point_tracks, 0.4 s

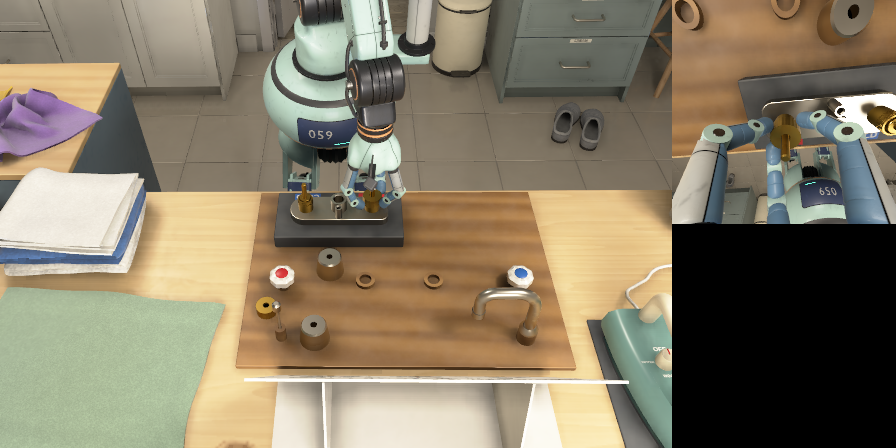R 68 -51 1132, 2 68 74, -80 -43 42, 33, tips 0 -22 145, 25 10 147, -24 -1 143. Base. Camera 1738, -3 -68 -73
0: (373.6, 145.0, 1.044)
1: (384.3, 201.2, 1.121)
2: (360.4, 189.4, 1.143)
3: (0.000, -0.022, 0.145)
4: (0.025, 0.010, 0.147)
5: (-0.024, -0.001, 0.143)
base: (0.000, 0.000, 0.000)

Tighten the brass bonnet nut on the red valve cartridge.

0: (372.8, 145.2, 1.044)
1: (388.0, 203.5, 1.118)
2: (355.2, 187.6, 1.148)
3: (0.000, -0.034, 0.146)
4: (0.030, 0.016, 0.147)
5: (-0.030, 0.016, 0.147)
